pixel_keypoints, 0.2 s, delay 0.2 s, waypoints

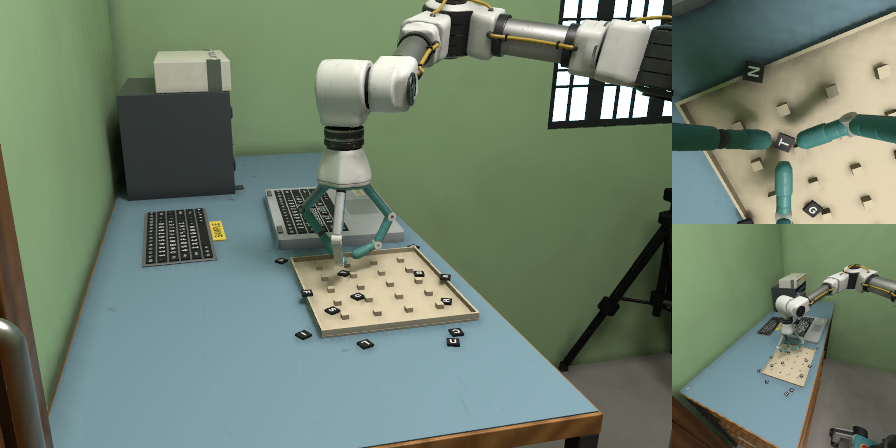R 14 76 1033, 1 95 33, 78 20 -59, 24, tips 0 -18 167, 16 9 167, -16 9 168. Base. Camera 415, 0 -95 -33

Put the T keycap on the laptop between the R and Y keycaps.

R506470501497573499517580503t500500500i499500500m500500500 B500500500
